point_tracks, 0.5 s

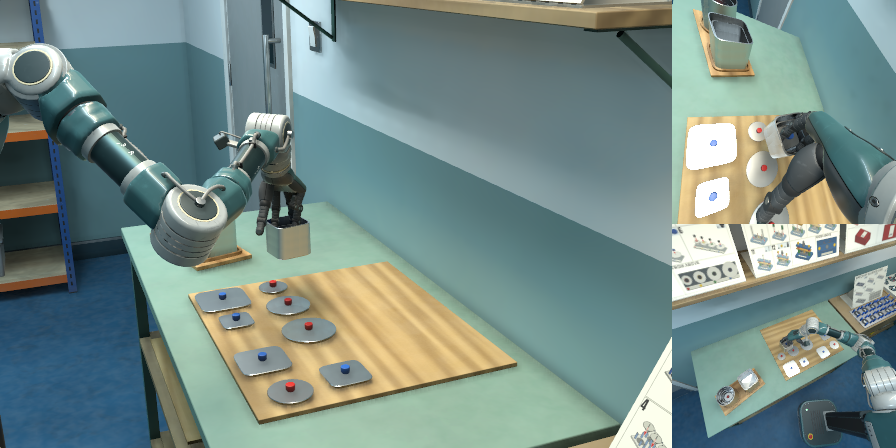R -124 5 1613, -8 98 19, 28 -16 95, 96, tips 16 -28 116, 24 78 128, 5 136 117, -17 78 124, -28 36 54. Base. Camera 1510, -2 -95 -32
0: (276.9, 166.1, 1.590)
1: (262.1, 230.6, 1.558)
2: (282.5, 221.2, 1.668)
3: (0.016, -0.028, 0.116)
4: (0.024, 0.078, 0.128)
5: (0.005, 0.136, 0.117)
6: (-0.017, 0.078, 0.124)
7: (-0.028, 0.036, 0.054)
base: (0.000, 0.000, 0.000)

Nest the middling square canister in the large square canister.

0: (244.5, 148.1, 1.677)
1: (230.7, 209.0, 1.646)
2: (250.8, 200.9, 1.756)
4: (0.025, 0.076, 0.128)
5: (0.007, 0.147, 0.109)
6: (-0.017, 0.071, 0.123)
